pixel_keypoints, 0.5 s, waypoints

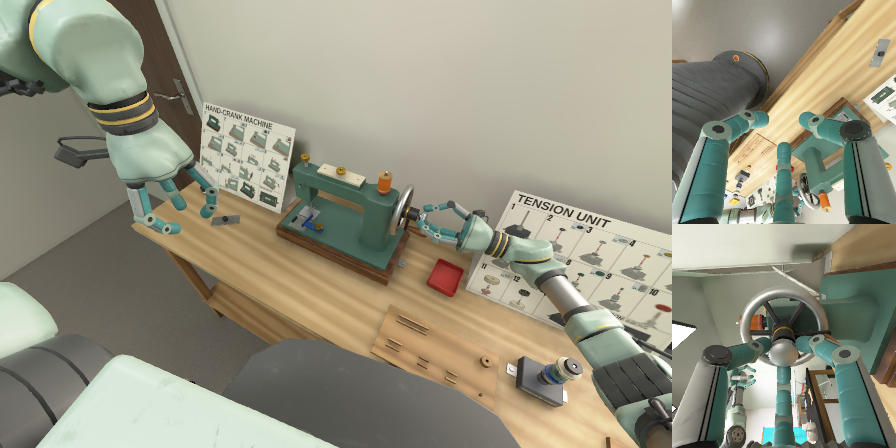R 223 -13 666, -87 -36 32, -26 91 31, 31, tips 0 -25 146, 21 12 147, -19 11 147. L -239 -18 424, 0 67 74, -65 -56 51, 40, tips 0 28 146, 24 -14 147, -24 -14 146. Base. Head 19 48. Camera 700, 0 -67 -74

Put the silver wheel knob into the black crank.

R636517502588482475585499529t500500500i500501500m499501500 L311381502t500499500i500500500m501500500 B500500500
